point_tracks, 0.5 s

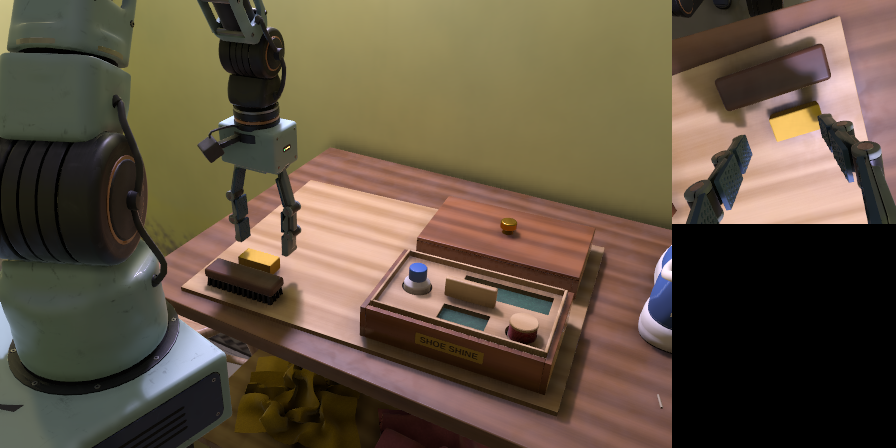R -108 16 998, 1 87 50, -87 -24 44, 74. Base. Camera 592, 0 -86 -50
0: (259.1, 161.5, 0.939)
1: (289.9, 241.3, 0.978)
2: (239.6, 226.1, 1.019)
base: (0.000, 0.000, 0.000)

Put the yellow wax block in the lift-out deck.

0: (252.5, 161.9, 0.947)
1: (283.7, 240.4, 0.988)
2: (232.4, 226.2, 1.026)
